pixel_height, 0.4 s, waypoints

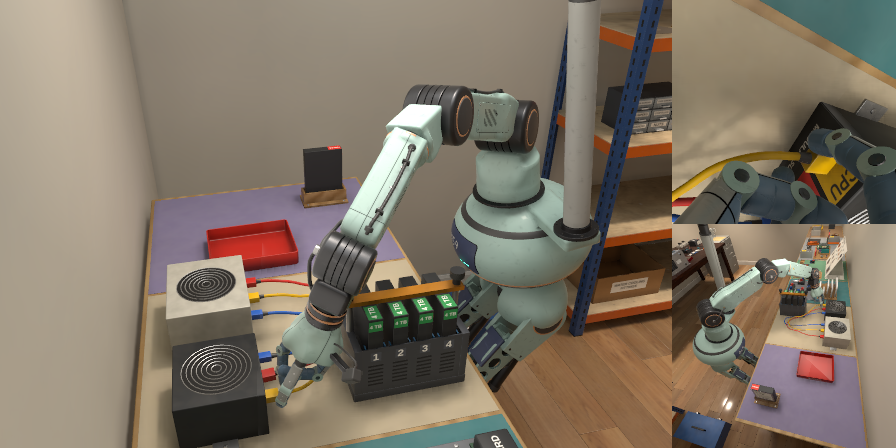R -79 701 696, -34 94 -4, -93 -34 -16, 35, tips 0 29 102, 17 19 150, -20 11 146. Base. Camera 757, -1 49 87, 100 2 0

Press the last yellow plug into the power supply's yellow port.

R293390056500500500501t500500500i503495497m499501500 B500500500
